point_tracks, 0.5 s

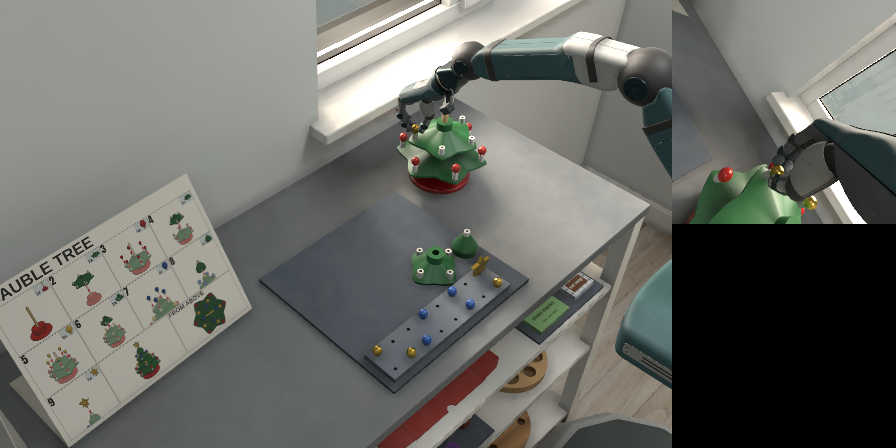R 177 -217 1757, 7 65 75, -85 -35 39, 11, tips 15 33 124, 24 59 125, 6 59 125. Camera 1195, 0 -73 -68
0: (415.0, 82.5, 1.667)
1: (421.0, 127.3, 1.751)
2: (408.5, 123.0, 1.763)
3: (0.015, 0.033, 0.124)
4: (0.024, 0.059, 0.125)
5: (0.006, 0.059, 0.125)

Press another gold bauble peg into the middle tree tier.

0: (415.0, 82.3, 1.667)
1: (418.7, 126.3, 1.754)
2: (410.7, 123.6, 1.762)
3: (0.015, 0.035, 0.124)
4: (0.024, 0.058, 0.125)
5: (0.007, 0.058, 0.125)
